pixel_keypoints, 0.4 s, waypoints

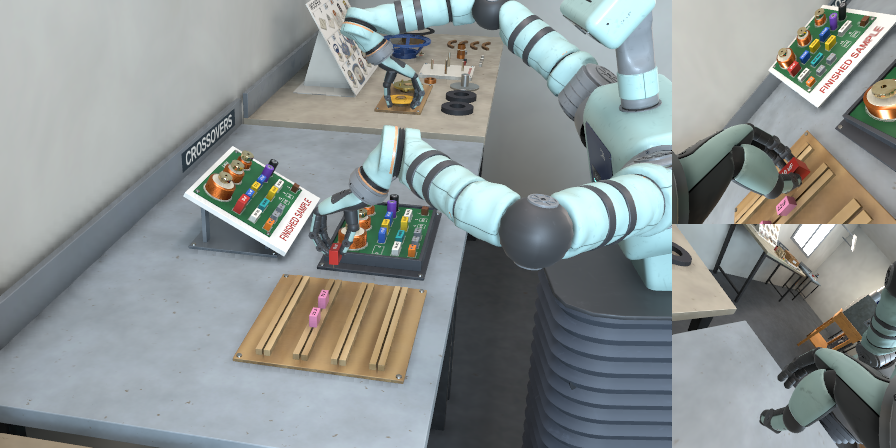R 150 -277 1936, -1 91 41, 100 2 -4, 39, tips 12 13 105, 18 65 105, 3 65 105. L -1 39 1373, -2 92 40, 98 10 -20, 10, tips 13 -27 104, 20 -50 106, 5 -51 106. Base. Camera 1538, 1 -91 -41

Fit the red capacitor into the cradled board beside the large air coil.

R566241500551318500577319500t500500500i500500500m500501500 L532403562535501561524500559t501489496i499506498m500506498 B500500500
